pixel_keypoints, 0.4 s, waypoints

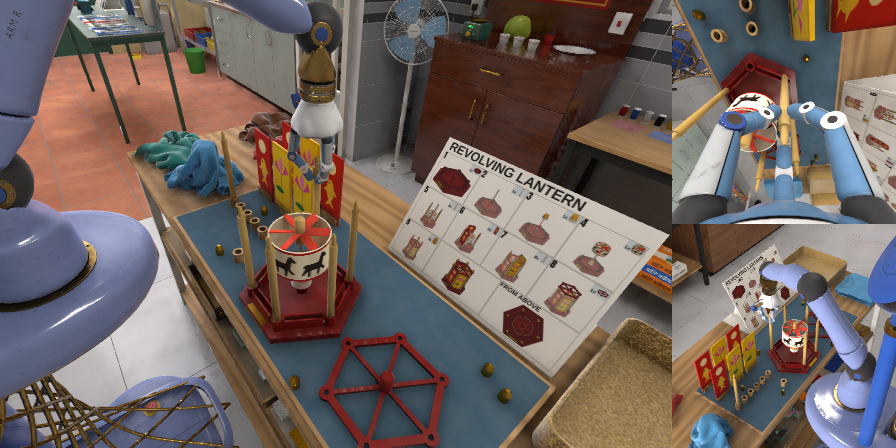R -38 -97 690, -5 78 62, 100 6 1, 8, tips 0 -12 146, 11 6 146, -10 6 146. Base. Camera 1396, 4 -79 -62

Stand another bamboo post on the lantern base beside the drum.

R487342489481431490492432490t500514493i482490489m517489488 B500500500
